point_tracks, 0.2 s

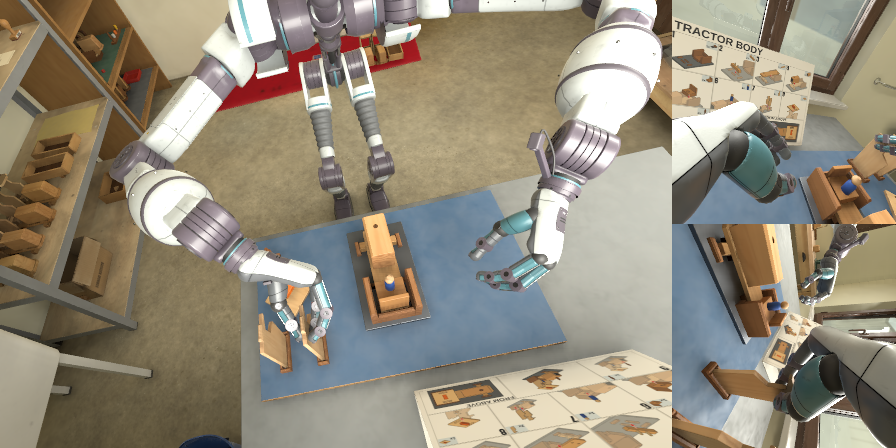R -52 192 629, 24 96 16, 97 -23 -7, 5, tips 21 42 154, 30 67 155, 6 68 155. L 274 74 638, -65 50 58, -16 -83 53, 23, tips 21 -36 153, 30 -80 155, 6 -80 155. Base. Camera 771, -17 -51 -84
0: (289.6, 266.2, 0.609)
1: (299.8, 329.3, 0.629)
2: (313.0, 326.5, 0.628)
3: (0.021, 0.042, 0.154)
4: (0.030, 0.067, 0.155)
5: (0.006, 0.068, 0.155)
10: (547.7, 232.0, 0.569)
11: (478.3, 252.9, 0.650)
12: (487.4, 273.8, 0.627)
13: (0.021, -0.036, 0.153)
14: (0.030, -0.080, 0.155)
15: (0.006, -0.080, 0.155)
base: (0.000, 0.000, 0.000)

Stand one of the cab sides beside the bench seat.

0: (288.3, 264.4, 0.603)
1: (300.0, 327.9, 0.622)
2: (310.7, 325.6, 0.621)
3: (0.022, 0.055, 0.150)
4: (0.030, 0.060, 0.153)
5: (0.006, 0.066, 0.153)
10: (547.8, 231.9, 0.569)
11: (478.4, 252.9, 0.650)
12: (487.4, 273.7, 0.627)
14: (0.030, -0.079, 0.155)
15: (0.006, -0.080, 0.154)
